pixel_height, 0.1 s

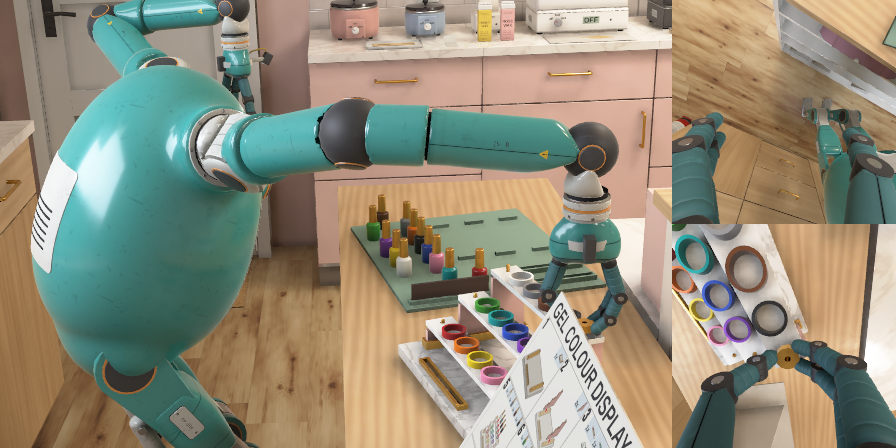R 303 599 1233, 0 100 0, 100 0 -8, 15, tips 0 -15 145, 12 16 146, -12 18 146. L -229 532 2169, 0 100 0, 42 0 -91, 126, tips 0 75 145, 12 -74 147, -12 -74 147. Base. Camera 750, -1 34 94, 100 4 0

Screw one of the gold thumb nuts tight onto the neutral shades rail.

R580319150500558500485t500509497i500493498m500491497 L239114218 B500500500
